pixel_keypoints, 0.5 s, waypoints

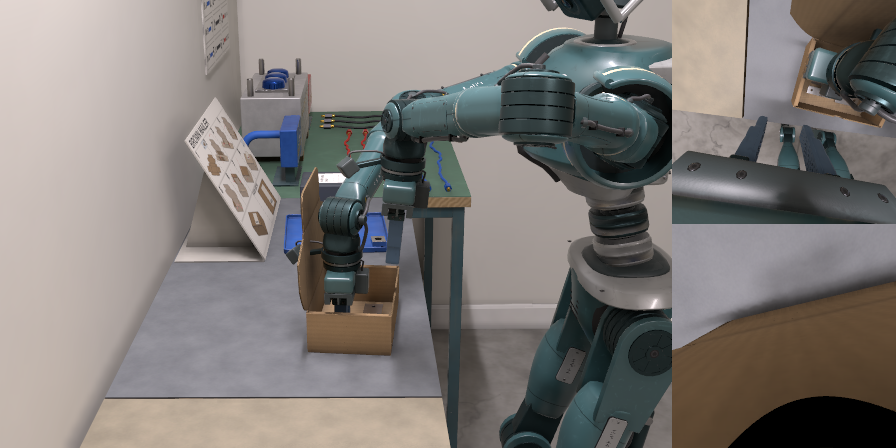R 12 185 1594, 1 94 33, 12 -33 94, 28. L 91 40 1449, -7 94 34, 11 -33 94, 45. Base. Camera 727, -2 -94 -34

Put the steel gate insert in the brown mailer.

R505539494503647491507626497 L564428500 B500500500
